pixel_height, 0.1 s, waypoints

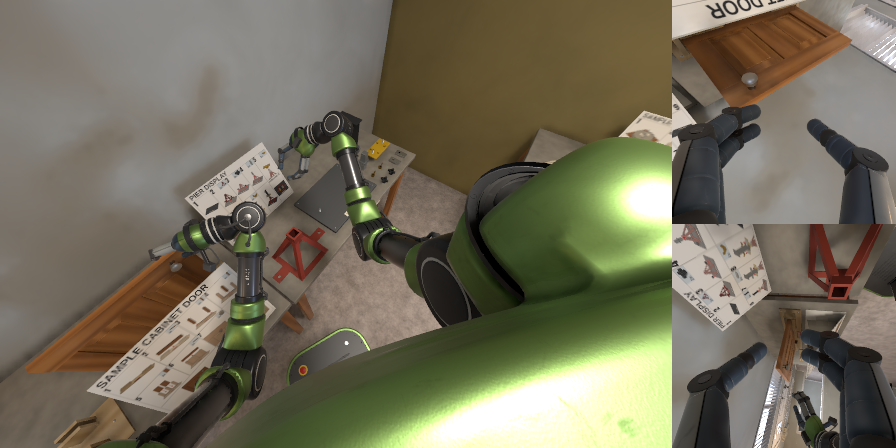R -169 588 570, -55 77 -31, 73 27 -63, 36, tips 0 -27 146, 12 26 146, -12 26 147. L -417 540 240, -82 57 -7, -43 -69 -58, 50, tips 0 34 145, 12 -33 147, -12 -33 146. Base. Camera 960, 0 86 52, 100 0 0

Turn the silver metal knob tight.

done
